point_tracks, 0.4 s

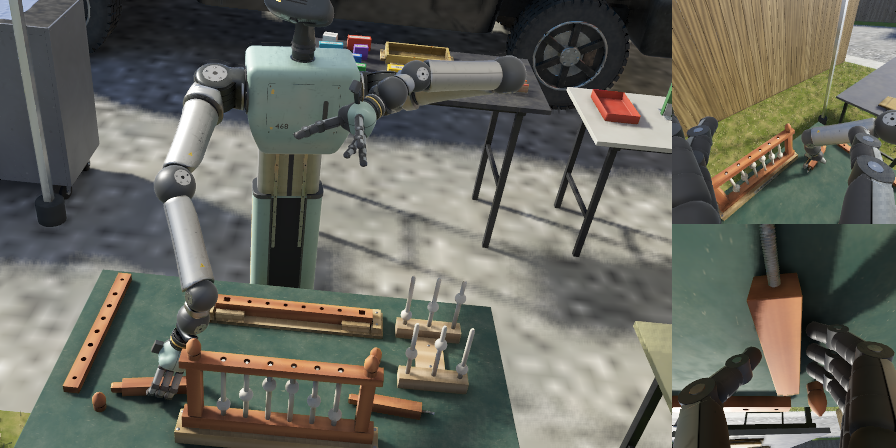R -443 400 1789, -45 76 47, 13 58 -81, 44, tips 0 -32 145, 23 30 147, 0 30 147, -23 30 147. L -25 -178 1563, -67 56 -49, -73 -35 59, 126, tips 0 76 145, 23 -102 130, 0 -74 147, -23 -102 130. Base. Camera 2199, 9 -81 -57
0: (175.8, 349.4, 1.732)
1: (160.2, 372.0, 1.815)
2: (158.4, 391.3, 1.763)
3: (0.000, -0.032, 0.145)
4: (0.023, 0.030, 0.147)
5: (0.000, 0.030, 0.147)
6: (-0.023, 0.030, 0.147)
10: (359.2, 115.6, 1.621)
11: (300.7, 133.2, 1.606)
12: (348.2, 151.8, 1.519)
13: (0.000, 0.076, 0.145)
14: (0.023, -0.102, 0.130)
15: (0.000, -0.074, 0.147)
16: (-0.023, -0.102, 0.130)
base: (0.000, 0.000, 0.000)

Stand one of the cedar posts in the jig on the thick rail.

0: (175.6, 349.9, 1.733)
1: (159.9, 374.1, 1.810)
2: (158.4, 389.9, 1.768)
3: (0.000, -0.027, 0.145)
4: (0.023, 0.025, 0.147)
5: (0.000, 0.023, 0.147)
6: (-0.023, 0.023, 0.147)
10: (368.8, 126.0, 1.647)
11: (313.3, 144.2, 1.628)
12: (358.0, 172.2, 1.573)
13: (0.000, 0.065, 0.145)
15: (0.000, -0.063, 0.147)
